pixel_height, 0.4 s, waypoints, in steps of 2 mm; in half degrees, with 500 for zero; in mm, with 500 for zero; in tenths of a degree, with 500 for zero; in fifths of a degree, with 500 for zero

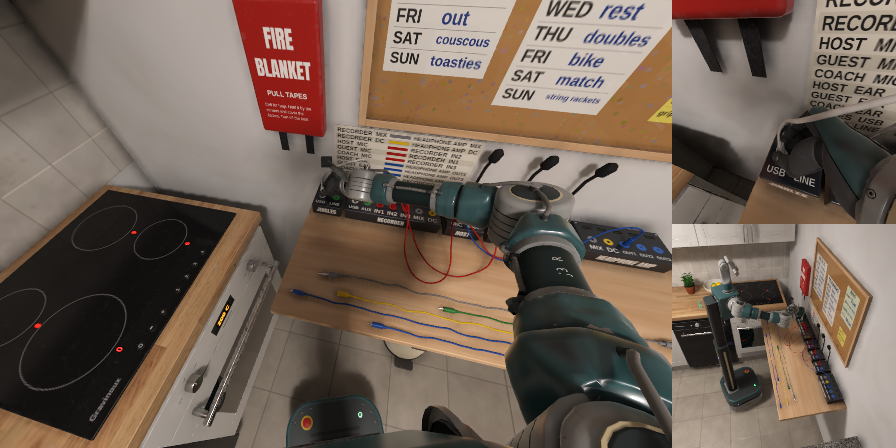R -42 547 570, -61 78 15, 22 -1 98, 2, tips 17 34 123, 17 59 125, 7 44 63, -10 41 57, -22 41 52. Base. Head -7 52. Camera 1537, 0 78 62, 100 0 0

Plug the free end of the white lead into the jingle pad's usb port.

R322192490499500499498t502528487i504471486m500501499r499501499l500501499
